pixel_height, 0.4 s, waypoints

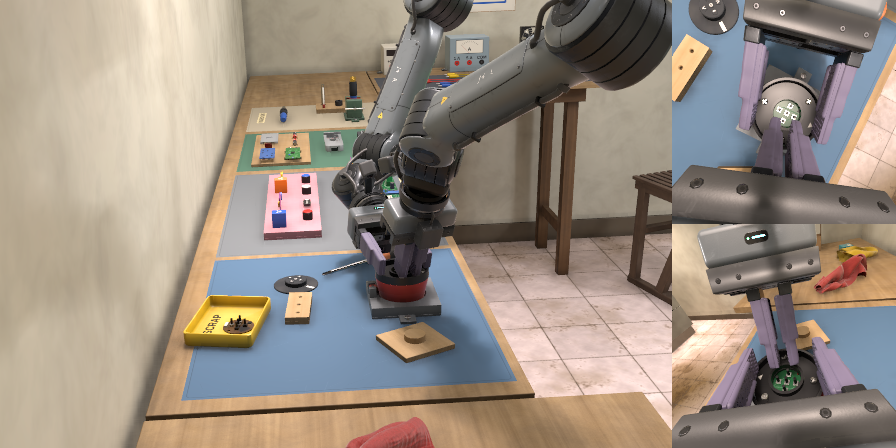R 83 468 1151, 30 27 -92, -95 -1 -31, 63. L 90 473 1137, -14 92 38, 94 0 34, 11. Base. Camera 544, -1 33 94, 100 4 0

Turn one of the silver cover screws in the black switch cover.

R403260073501500499500 L407268068 B500500500
